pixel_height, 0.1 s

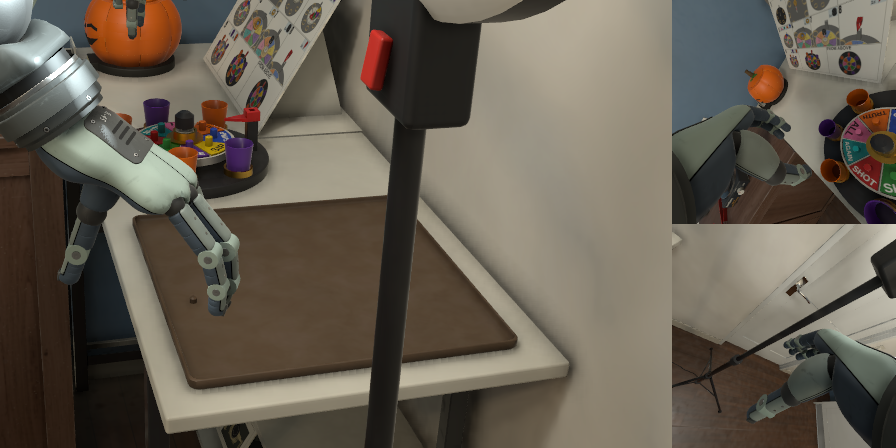R -99 351 620, 0 100 0, 100 0 -9, 81, tips 13 -10 103, 18 89 104, 3 90 105, -11 90 102. L -276 490 1640, 0 100 0, 9 0 -100, 50, tips 13 -8 104, 20 -70 105, 5 -70 105, -8 -34 55. Base. Camera 707, 3 44 90, 100 -6 0

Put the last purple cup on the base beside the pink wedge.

done
